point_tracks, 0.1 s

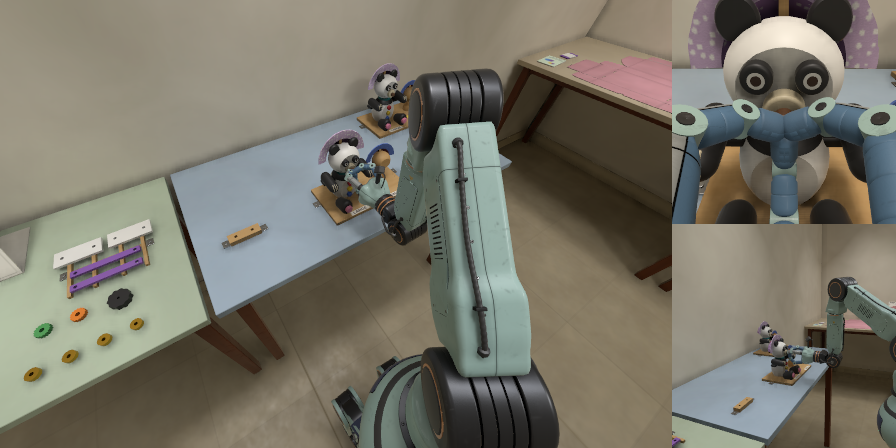R 51 -162 806, -52 -68 52, 74 -5 67, 0, tips 0 -6 131, 6 3 131, -5 3 131. Base. Head -31 52. Camera 675, 0 -62 -79
0: (375.5, 194.3, 0.744)
1: (349.6, 169.4, 0.799)
2: (354.2, 170.0, 0.813)
3: (0.000, -0.006, 0.131)
4: (0.006, 0.003, 0.131)
5: (-0.005, 0.003, 0.131)
base: (0.000, 0.000, 0.000)
head: (-0.540, 0.908)

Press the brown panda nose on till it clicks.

0: (371.1, 189.8, 0.755)
1: (345.1, 165.5, 0.808)
2: (351.0, 166.2, 0.826)
3: (0.000, 0.006, 0.123)
4: (-0.012, -0.007, 0.117)
5: (0.012, -0.007, 0.117)
head: (-0.539, 0.908)
